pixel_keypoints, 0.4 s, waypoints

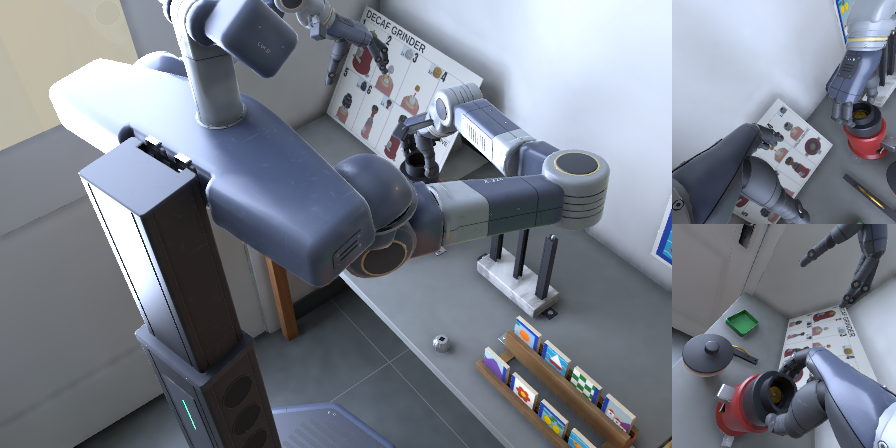R 169 -128 1497, 8 70 71, -42 -62 66, 58, tips 15 10 125, 24 83 125, 6 83 125, -10 40 65, -22 39 58. L 42 -311 1526, 8 69 72, -96 24 -12, 96, tips 15 12 123, 21 -106 124, 4 -106 125, -13 -107 122, -28 -104 102. Base. Camera 1981, -8 -69 -72

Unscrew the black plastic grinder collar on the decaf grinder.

R581334500579422501583387499t500500500i500500500r500500501l500500502 L515198500 B500500500
